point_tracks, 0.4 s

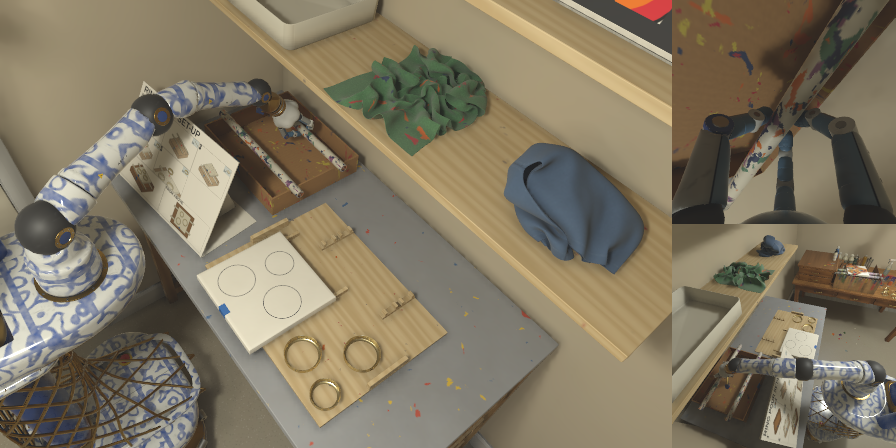R -104 -306 1656, 44 22 87, 65 -74 -14, 23, tips 0 -23 146, 14 11 144, -14 11 144. Base. Camera 1185, 8 -63 -78
0: (282.1, 110.9, 1.552)
1: (297.7, 131.4, 1.659)
2: (306.4, 121.1, 1.653)
3: (0.000, -0.023, 0.146)
4: (0.014, 0.011, 0.144)
5: (-0.014, 0.011, 0.144)
base: (0.000, 0.000, 0.000)

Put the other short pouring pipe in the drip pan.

0: (282.3, 115.2, 1.564)
1: (297.7, 135.5, 1.672)
2: (306.6, 124.8, 1.665)
3: (0.000, -0.024, 0.145)
4: (0.019, 0.011, 0.144)
5: (-0.020, 0.011, 0.144)
